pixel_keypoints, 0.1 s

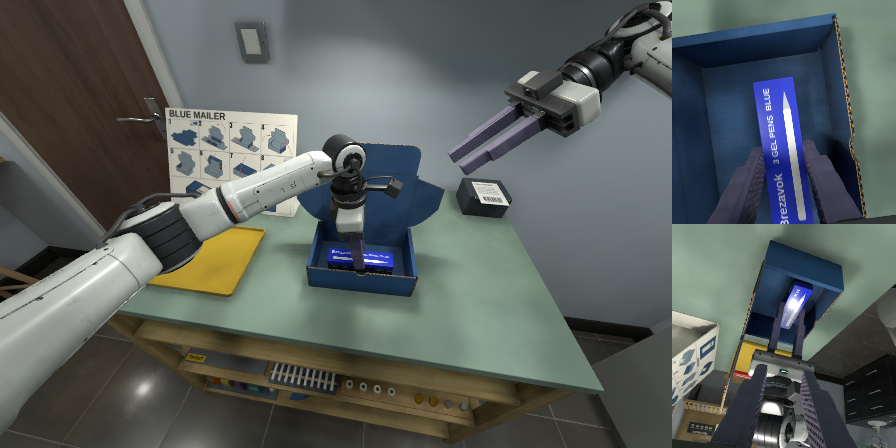R 229 -116 439, -74 54 40, 9 67 -74, 36. L 57 77 581, 17 75 64, -12 66 -74, 40. Base. Head 10 42. Camera 1320, 0 -74 -67

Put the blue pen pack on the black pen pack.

R694331500 L516493507522567498523532515 B500500500
